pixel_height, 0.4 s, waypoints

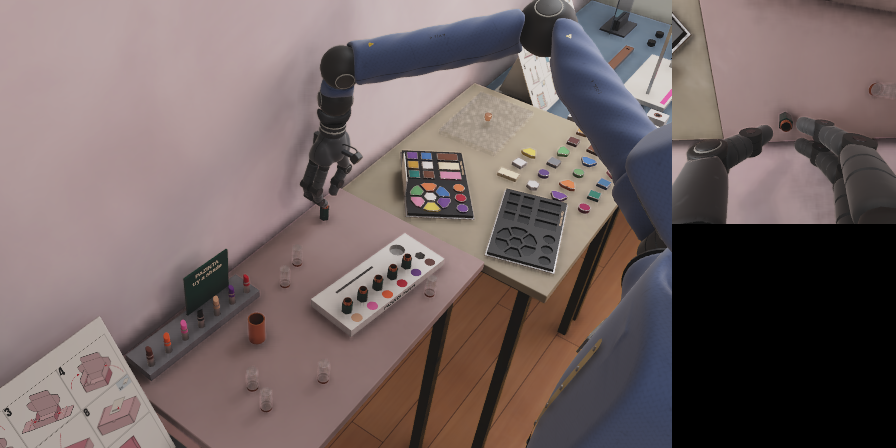R 26 1133 1390, -4 100 -2, -67 -4 -75, 29, tips 0 -26 176, 15 25 178, -15 26 178. Camera 1211, 3 66 75, 100 -4 0

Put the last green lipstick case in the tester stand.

R325204042500500500499t500499500i500501500m500500500
